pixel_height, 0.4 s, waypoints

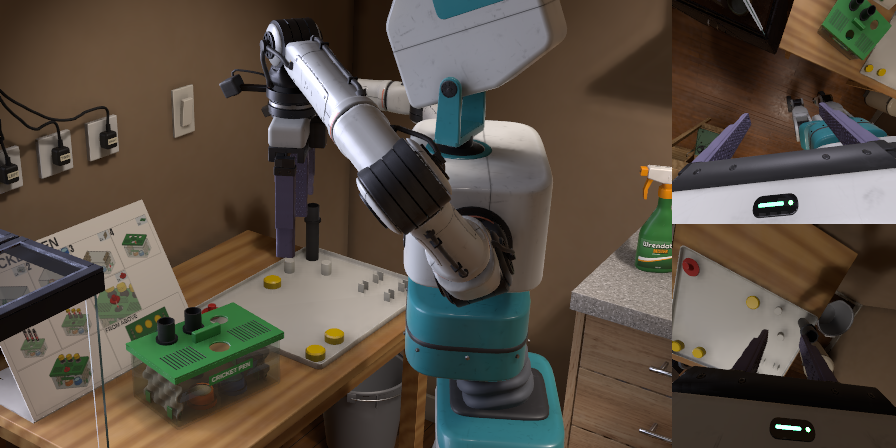R -58 867 2163, -1 100 -1, 30 1 95, 58. L -49 563 1281, 0 100 0, 9 0 100, 128. Base. Camera 1063, 1 40 92, 100 -2 0

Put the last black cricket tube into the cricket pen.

R312188187501500500500 L291226500500500500500
